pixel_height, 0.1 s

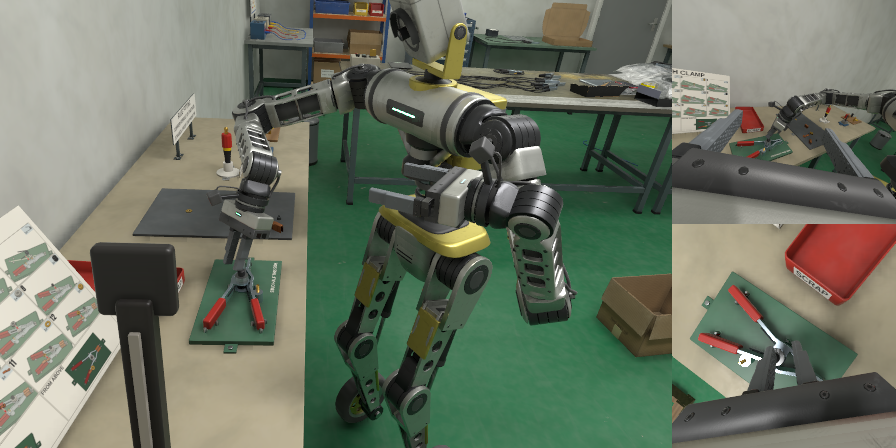R -186 578 863, -25 92 -29, -75 0 66, 23. L 110 300 691, -84 7 53, 53 -2 85, 110. Base. Camera 648, 3 48 88, 100 -6 0

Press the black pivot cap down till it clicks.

R232269048501500500501 L393183346500500500500 B500500500
